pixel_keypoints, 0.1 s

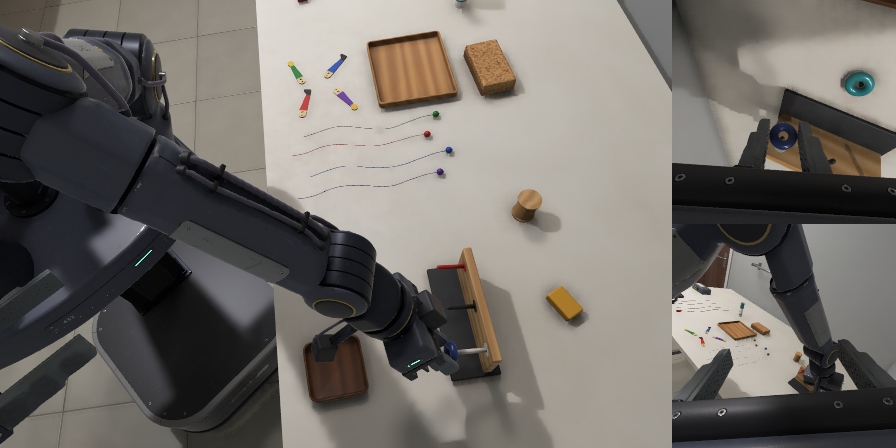R -234 78 402, 72 -62 32, 62 34 -71, 110. L 137 166 614, 60 52 61, -17 -66 73, 29. Camera 711, -10 -46 -88

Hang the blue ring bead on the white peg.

R111795500210586500242698500 L564633503609679486614699520
